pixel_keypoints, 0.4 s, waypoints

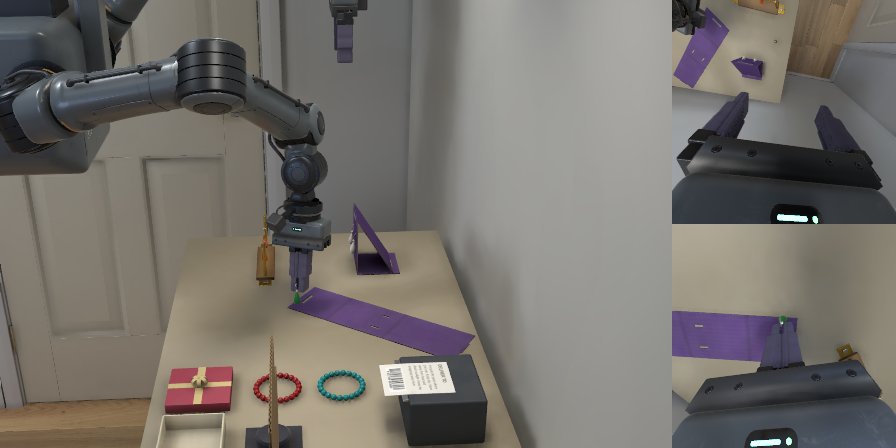R -65 108 1554, -5 97 25, -95 -13 30, 4. L 14 -340 1680, 1 91 42, -6 -42 91, 94. Base. Camera 798, -1 -91 -42

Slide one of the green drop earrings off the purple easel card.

R445500492450598492435594493 L506148500
